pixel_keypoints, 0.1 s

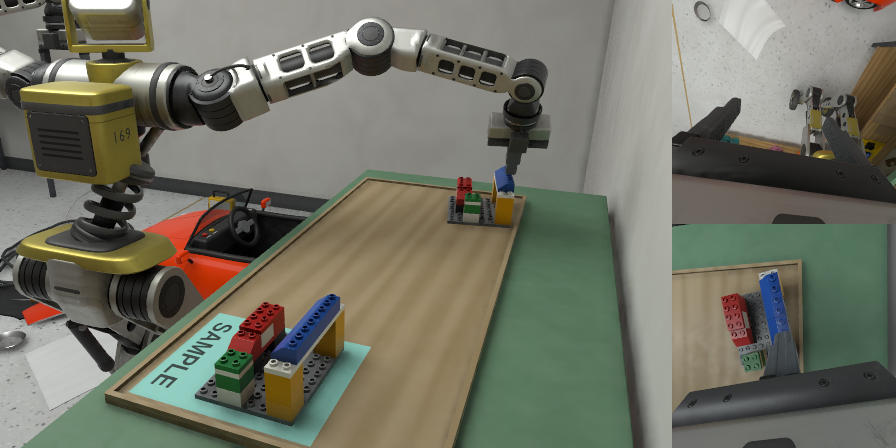R 359 -116 1174, 9 66 75, 98 8 -18, 0. L -685 -372 1471, 0 93 37, 94 13 -32, 110. Base. Camera 1272, 0 -93 -37

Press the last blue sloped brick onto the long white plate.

R682346500 L225209500 B500500500
